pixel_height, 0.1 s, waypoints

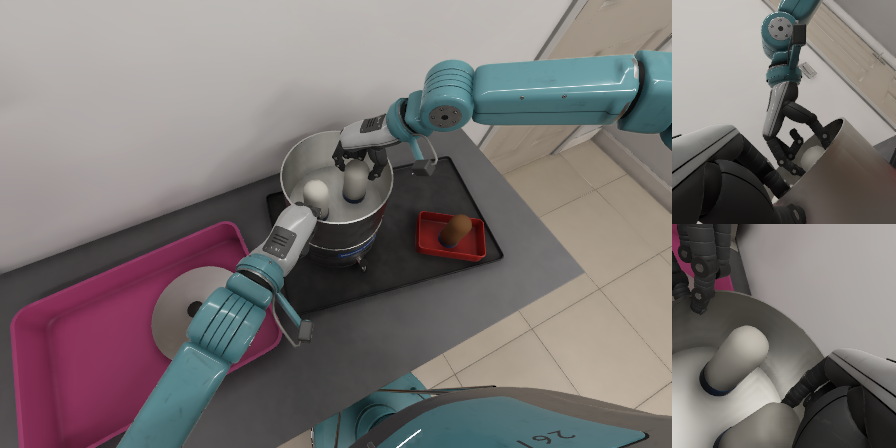R 53 479 353, 0 100 0, -94 0 34, 26, tips 15 18 124, 15 76 125, 6 43 66. L -27 467 233, 23 79 56, -30 61 -73, 0, tips 16 -39 124, 16 -54 125, 7 -45 63. Base. Camera 707, 2 90 44, 100 -2 0

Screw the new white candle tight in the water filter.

R357170226500554500485t501510499i501488498m500501497 L313222239501500499500t502486495i504520491m500500500 B501501500
